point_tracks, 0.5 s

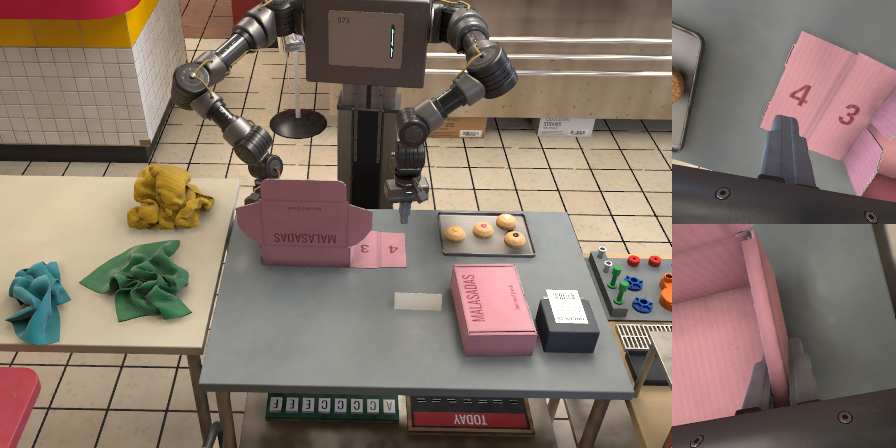R -198 45 2014, -3 98 22, -100 -3 3, 9. L 185 -15 1956, -1 77 64, -99 8 -11, 0. Camera 2092, 0 -78 -62
0: (264.5, 197.1, 1.988)
1: (269.5, 239.3, 2.014)
2: (259.2, 238.9, 2.015)
10: (406.1, 181.8, 1.880)
11: (399.4, 217.7, 1.955)
12: (406.6, 217.1, 1.957)

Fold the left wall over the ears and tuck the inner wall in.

0: (264.8, 199.6, 1.993)
1: (268.4, 241.5, 2.020)
2: (261.3, 241.3, 2.021)
10: (416.1, 201.2, 1.901)
11: (409.3, 235.4, 1.978)
12: (416.6, 235.9, 1.977)
